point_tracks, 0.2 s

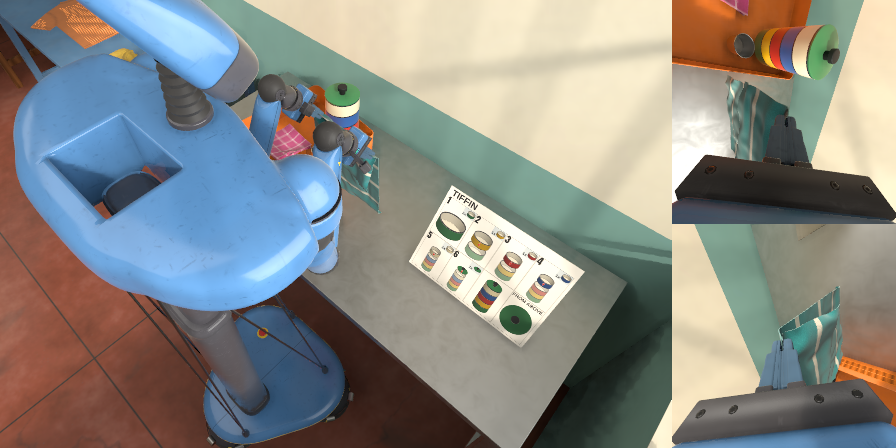R 93 -203 1303, 50 5 87, -55 79 28, 3. L -57 -343 1401, 51 8 86, 56 -79 -26, 2. Base. Camera 1298, -1 -58 -81
0: (347.4, 144.0, 1.200)
1: (369.5, 149.0, 1.300)
2: (365.0, 155.5, 1.307)
10: (293.7, 99.9, 1.298)
11: (318.5, 108.9, 1.398)
12: (314.5, 115.0, 1.404)
base: (0.000, 0.000, 0.000)

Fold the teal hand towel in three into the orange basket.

0: (339.8, 137.5, 1.217)
1: (363.6, 143.8, 1.315)
2: (358.8, 150.6, 1.322)
10: (289.5, 94.1, 1.317)
11: (315.2, 102.9, 1.415)
12: (310.8, 109.7, 1.422)
